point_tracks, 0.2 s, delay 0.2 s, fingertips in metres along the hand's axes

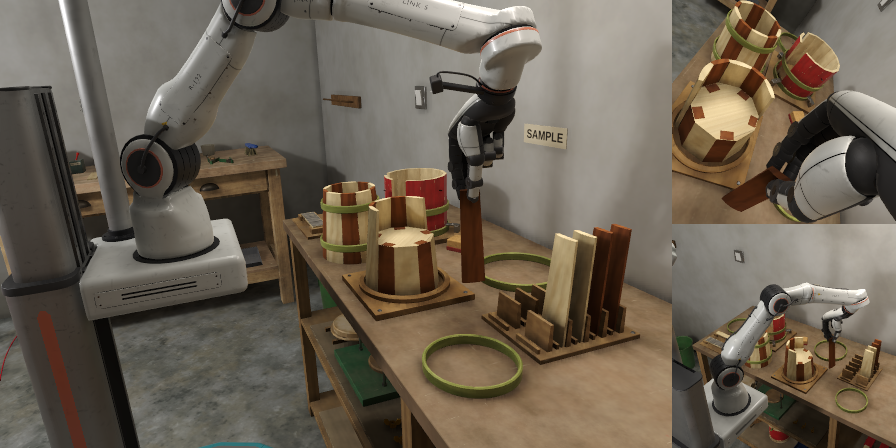R 261 -65 950, 10 97 24, -8 -23 97, 4, tips 22 54 176, 34 80 178, 9 78 178, -14 61 79, -31 59 72. Base. Camera 494, -8 -95 -30
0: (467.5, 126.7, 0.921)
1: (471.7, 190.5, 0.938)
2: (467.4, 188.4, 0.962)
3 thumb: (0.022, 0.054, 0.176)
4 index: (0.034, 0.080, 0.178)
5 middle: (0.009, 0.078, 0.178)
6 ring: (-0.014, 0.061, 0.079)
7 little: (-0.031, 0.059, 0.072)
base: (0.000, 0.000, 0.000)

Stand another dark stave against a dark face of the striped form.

0: (431.1, 136.5, 0.959)
1: (438.4, 197.1, 0.978)
2: (431.5, 196.1, 0.995)
3 thumb: (0.023, 0.066, 0.173)
4 index: (0.033, 0.075, 0.176)
5 middle: (0.008, 0.072, 0.175)
6 ring: (-0.014, 0.062, 0.079)
